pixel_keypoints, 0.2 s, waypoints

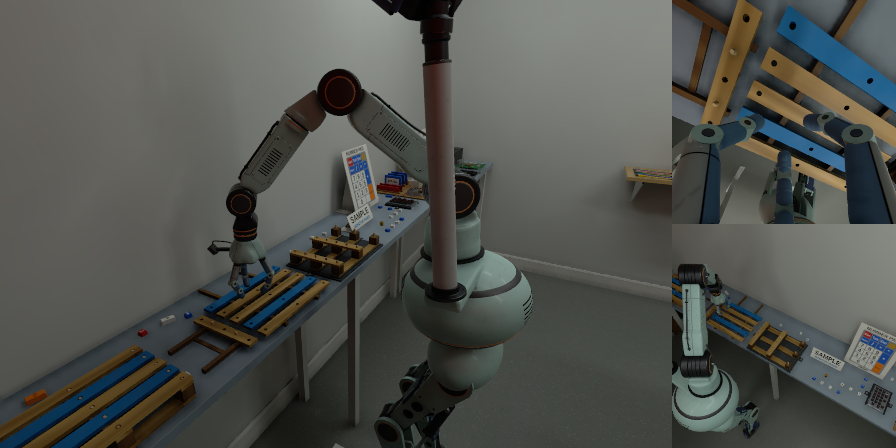R -232 174 1055, 1 93 36, 52 -31 79, 51, tips 0 -33 146, 29 17 146, -29 17 146. Base. Camera 1433, -2 -93 -37

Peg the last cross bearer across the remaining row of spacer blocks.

R397552466391623463412602472t500500500i500500500m500500500 B500500500
